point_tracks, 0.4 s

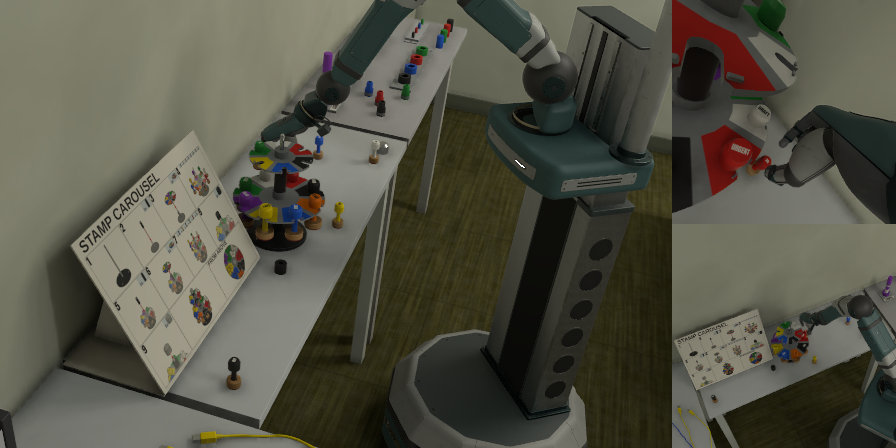R -138 -132 1929, -9 83 55, -99 -11 0, 20, tips 15 22 125, 16 71 126, 6 43 74. Base. Camera 1071, 9 -83 -55
0: (278.0, 119.7, 1.862)
1: (284.0, 167.0, 1.929)
2: (266.7, 165.1, 1.929)
3: (0.015, 0.022, 0.125)
4: (0.016, 0.071, 0.126)
5: (0.006, 0.043, 0.074)
base: (0.000, 0.000, 0.000)

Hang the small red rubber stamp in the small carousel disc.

0: (277.4, 132.0, 1.880)
1: (280.8, 178.2, 1.946)
2: (268.9, 176.9, 1.946)
3: (0.015, 0.030, 0.125)
4: (0.016, 0.062, 0.126)
